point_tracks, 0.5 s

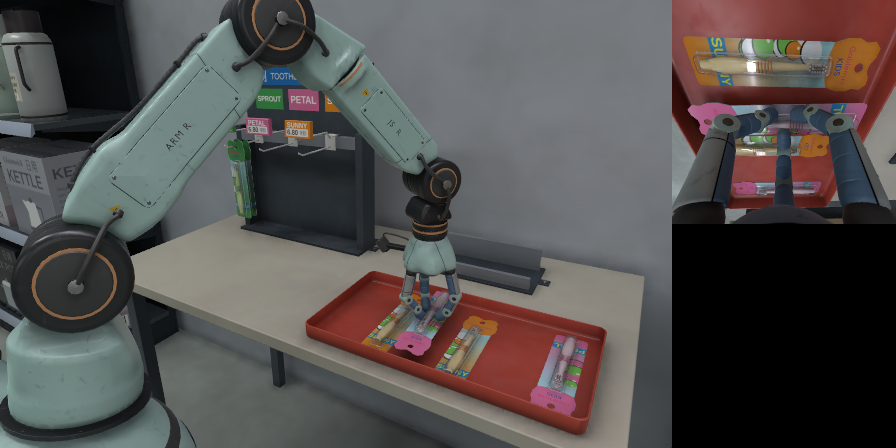R 169 158 858, 5 93 36, 88 -21 43, 21, tips 0 -16 146, 15 8 146, -20 11 147. Base. Camera 493, -3 -94 -34
0: (428.2, 249.3, 0.814)
1: (417.7, 312.0, 0.849)
2: (435.5, 305.4, 0.867)
3: (0.000, -0.016, 0.146)
4: (0.015, 0.008, 0.146)
5: (-0.020, 0.011, 0.147)
base: (0.000, 0.000, 0.000)

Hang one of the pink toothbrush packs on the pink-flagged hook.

0: (375.3, 219.4, 0.827)
1: (385.3, 276.2, 0.879)
2: (391.2, 267.7, 0.896)
3: (0.000, -0.013, 0.145)
4: (0.012, 0.009, 0.145)
5: (-0.013, 0.005, 0.143)
